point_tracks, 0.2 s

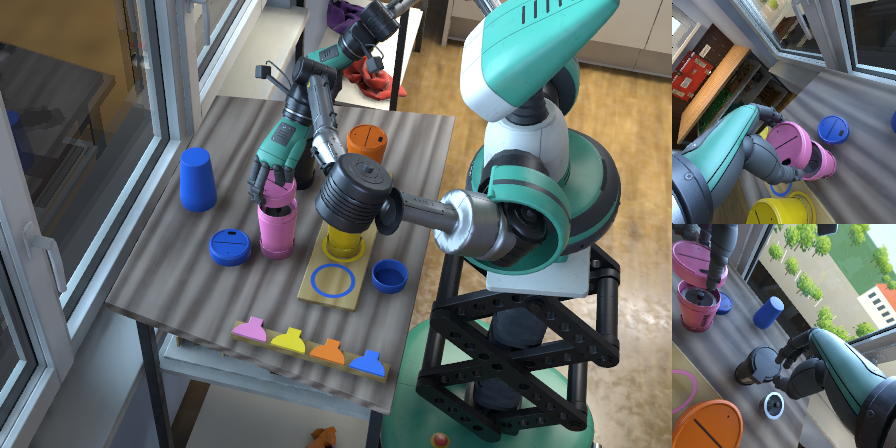R -38 -244 1780, -10 66 74, -99 2 -14, 15, tips 15 32 124, 24 62 125, 6 62 125, -10 40 66, -22 39 60. L -118 -76 1641, -5 69 72, 55 -58 60, 74, tips 15 -4 125, 23 -92 125, 5 -93 125, -10 -42 56, -22 -42 50. Base. Camera 1333, 5 -69 -72
0: (321.5, 56.0, 1.691)
1: (325.0, 103.5, 1.783)
2: (308.1, 103.4, 1.778)
3: (0.015, 0.032, 0.124)
4: (0.024, 0.062, 0.125)
5: (0.006, 0.062, 0.125)
6: (-0.010, 0.040, 0.066)
7: (-0.022, 0.039, 0.060)
10: (271.9, 133.7, 1.554)
11: (286.7, 168.9, 1.669)
12: (257.0, 196.7, 1.613)
13: (0.015, -0.004, 0.125)
14: (0.023, -0.092, 0.125)
15: (0.005, -0.093, 0.125)
16: (-0.010, -0.042, 0.056)
17: (-0.022, -0.042, 0.050)
base: (0.000, 0.000, 0.000)

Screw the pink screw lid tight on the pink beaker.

0: (321.4, 56.1, 1.690)
1: (325.1, 103.6, 1.782)
2: (308.1, 103.6, 1.777)
3: (0.015, 0.033, 0.124)
4: (0.024, 0.061, 0.125)
5: (0.006, 0.061, 0.125)
7: (-0.021, 0.039, 0.060)
10: (276.6, 142.4, 1.579)
11: (286.8, 177.4, 1.691)
12: (266.6, 202.7, 1.641)
13: (0.020, -0.062, 0.109)
14: (0.021, -0.059, 0.122)
15: (0.005, -0.062, 0.119)
17: (-0.021, -0.041, 0.051)
